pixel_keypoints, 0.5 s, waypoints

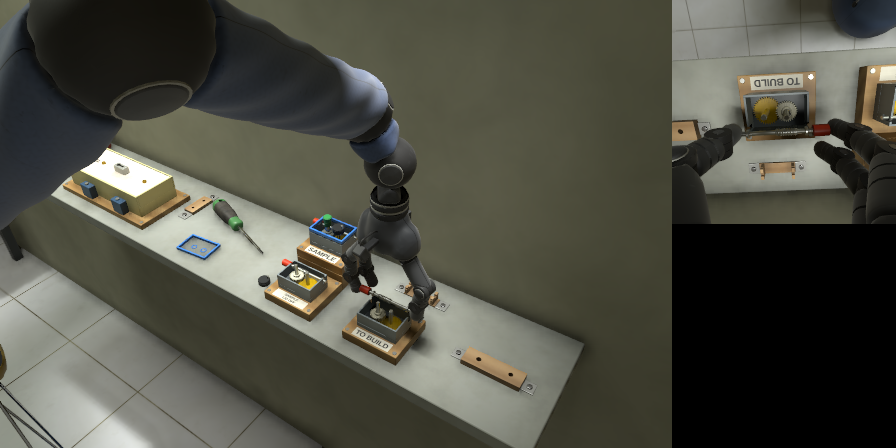R 90 121 975, 4 80 60, -73 -38 57, 93, tips 0 -62 177, 15 60 178, -15 48 178. Base. Camera 758, -4 -80 -60

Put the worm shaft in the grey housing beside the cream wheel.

R551532507572631512530593501t500512500i500486500m500494499 B500500500
